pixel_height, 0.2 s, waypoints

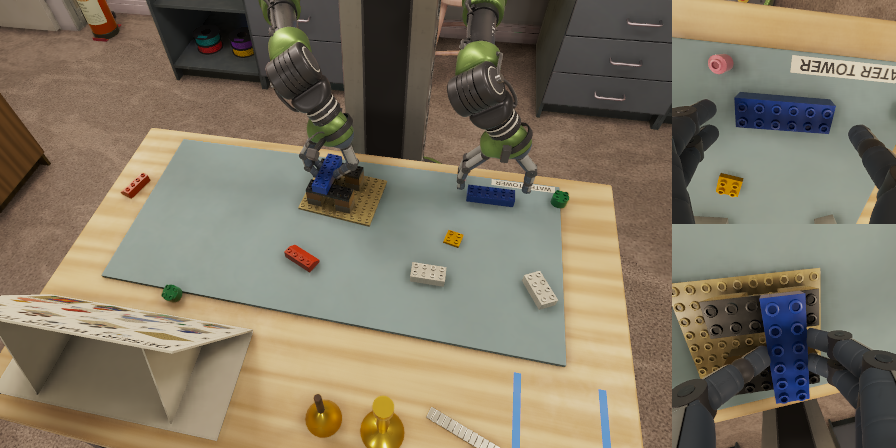R -63 736 694, -10 99 1, -93 -10 35, 25, tips 0 -18 142, 12 24 146, -12 24 146. L 272 759 661, 0 100 0, 97 0 -23, 111, tips 0 65 145, 12 -63 147, -12 -63 147. Base. Camera 816, -5 80 60, 100 6 0

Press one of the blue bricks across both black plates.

R327170079501500500499t500499500i500502500m500502500 L491188042500499500499t500497500i500502500m500502500 B500500500
